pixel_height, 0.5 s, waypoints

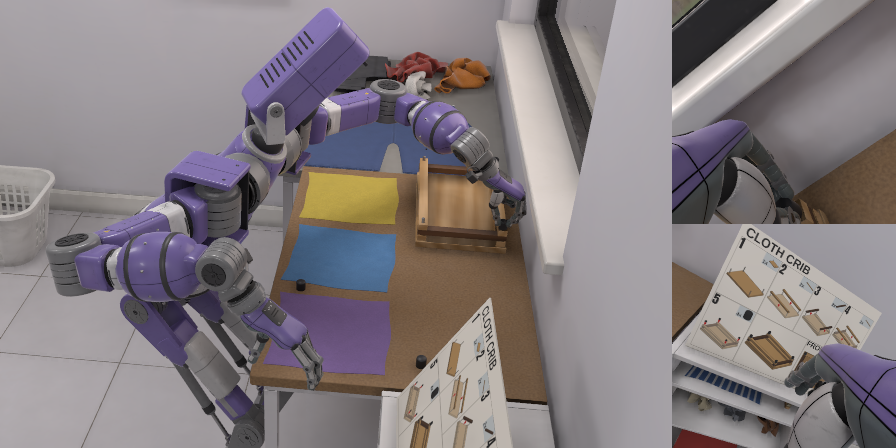R -53 1006 1135, 0 100 0, 94 0 -33, 96, tips 15 -12 123, 21 106 124, 4 106 125, -13 107 122. L 451 1117 1808, 1 100 3, -100 1 6, 11, tips 14 -33 125, 18 -58 125, 8 -61 124, -10 -43 56. Base. Camera 1209, 2 53 85, 100 -3 0

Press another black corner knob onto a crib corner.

R284365203500500500500 L504218096500499500489t508454474i502521490m497523489r500500500 B500500500
